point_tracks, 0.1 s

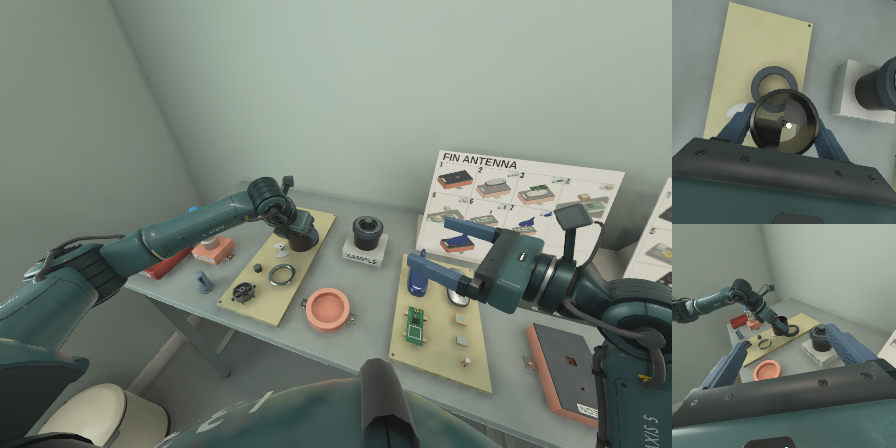R 160 28 359, -69 -31 66, 71 -46 53, 110. L -98 24 626, 17 37 91, 94 23 -27, 75. Base. Camera 519, 0 -76 -65
0: (528.8, 274.8, 0.280)
1: (413.2, 262.9, 0.325)
2: (452.4, 221.7, 0.393)
10: (283.6, 214.4, 0.516)
11: (315.6, 235.8, 0.613)
12: (285.1, 227.7, 0.639)
base: (0.000, 0.000, 0.000)

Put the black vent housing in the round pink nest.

0: (528.9, 274.9, 0.280)
1: (413.2, 262.9, 0.325)
2: (452.5, 221.7, 0.393)
10: (283.5, 230.8, 0.479)
11: (315.3, 250.4, 0.577)
12: (287.0, 242.6, 0.599)
